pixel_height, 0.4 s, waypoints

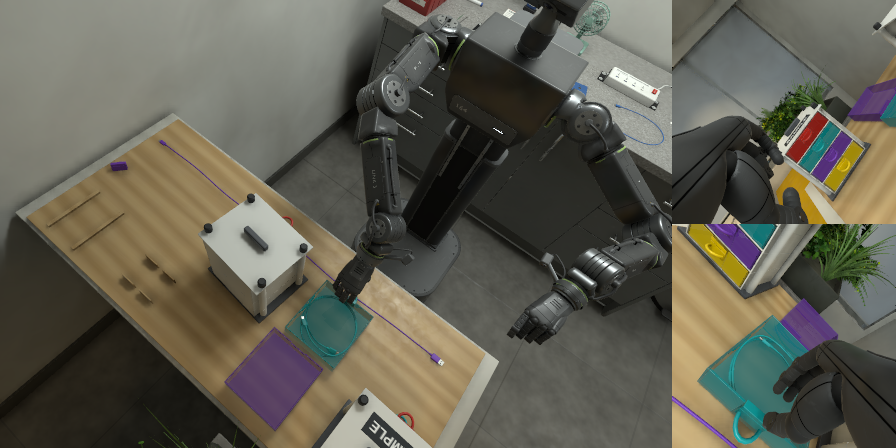R 168 921 354, 0 100 0, -57 0 -82, 19, tips 12 24 105, 18 55 105, 3 56 105, -11 56 102, -23 57 92. L 461 753 220, -34 86 -38, 75 49 44, 15, tips 14 -20 90, 14 -59 92, 6 -36 62, -8 -34 55, -18 -32 50. Base. Camera 1010, 12 85 51, 99 -14 0

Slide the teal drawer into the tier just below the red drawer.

R349299044500501500500t500500500i500500500m500501500r500500500l500500500 L512333257500500500501t500500500i500499500m500500500r500500500l500500500 B500500500
